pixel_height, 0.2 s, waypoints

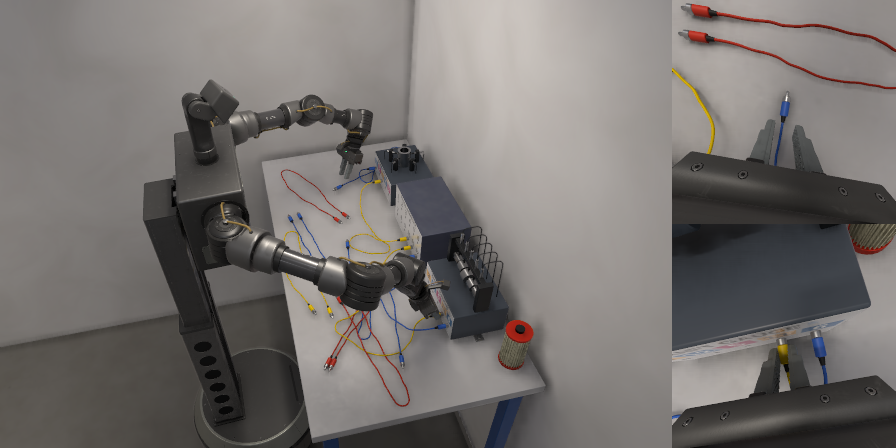R 259 1361 1059, 45 89 9, 21 0 -98, 13. L -24 1351 1800, -29 93 -21, -58 0 82, 26. Base. Camera 1413, -3 67 74, 100 4 0

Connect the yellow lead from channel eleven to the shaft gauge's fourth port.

R434313051500500500487 L343173062500500500500 B500500500
